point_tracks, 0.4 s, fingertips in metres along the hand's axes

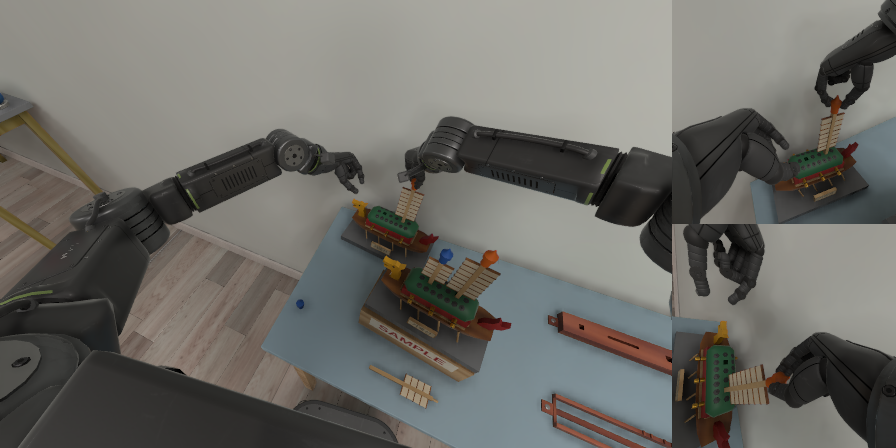R 186 -101 646, 20 55 81, -23 -78 59, 12, tips 14 26 104, 16 51 105, 5 50 105, -9 36 47, -18 35 43. L 53 -94 662, 54 69 49, -47 73 -50, 11, tips 13 -22 104, 13 -56 105, 5 -37 62, -8 -34 55, -18 -33 50. Base. Head 15 52. Camera 715, 0 -61 -79
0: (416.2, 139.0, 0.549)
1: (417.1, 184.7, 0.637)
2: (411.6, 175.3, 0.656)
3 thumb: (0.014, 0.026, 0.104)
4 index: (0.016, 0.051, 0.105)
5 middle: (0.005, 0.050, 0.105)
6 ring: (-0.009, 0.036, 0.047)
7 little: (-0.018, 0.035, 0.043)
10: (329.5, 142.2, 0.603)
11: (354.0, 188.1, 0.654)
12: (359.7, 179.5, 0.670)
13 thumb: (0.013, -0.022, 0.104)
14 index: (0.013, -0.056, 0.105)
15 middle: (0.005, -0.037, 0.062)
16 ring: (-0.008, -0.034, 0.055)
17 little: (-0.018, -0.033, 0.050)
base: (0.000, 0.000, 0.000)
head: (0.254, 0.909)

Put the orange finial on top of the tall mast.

0: (415.6, 141.0, 0.552)
1: (415.5, 184.4, 0.643)
2: (412.1, 178.6, 0.655)
3 thumb: (0.015, 0.058, 0.088)
4 index: (0.017, 0.032, 0.098)
5 middle: (0.004, 0.036, 0.097)
6 ring: (-0.009, 0.035, 0.047)
10: (329.6, 142.2, 0.604)
11: (354.1, 188.0, 0.655)
12: (359.7, 179.5, 0.670)
15 middle: (0.006, -0.036, 0.062)
17 little: (-0.017, -0.033, 0.050)
